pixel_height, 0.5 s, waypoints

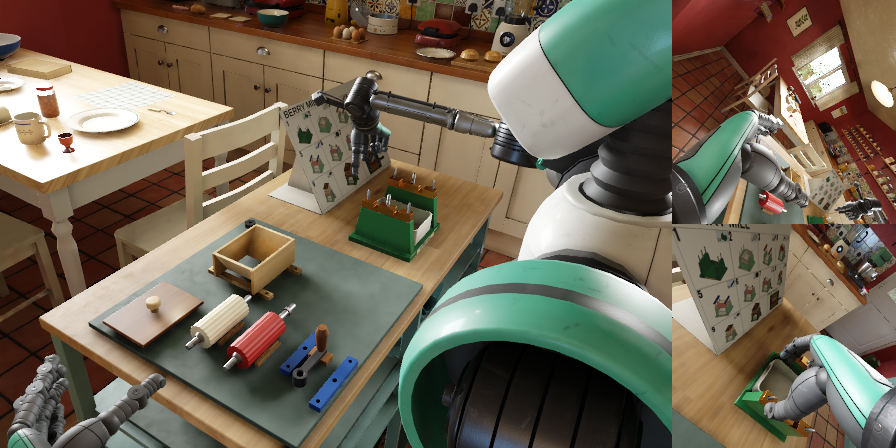R 90 531 1147, -2 100 0, 37 1 93, 70, tips 15 4 125, 23 89 125, 6 89 125, -10 40 66, -22 39 60. L -213 416 364, 22 -8 97, 97 -12 -23, 96, tips 15 12 123, 21 -106 124, 4 -106 125, -13 -107 122, -28 -104 102. Base. Camera 738, 3 52 85, 100 -5 0

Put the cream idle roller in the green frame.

R293185206509446503500t500500500i500500500m500500500r500499501l500500500 L100376322 B500500500
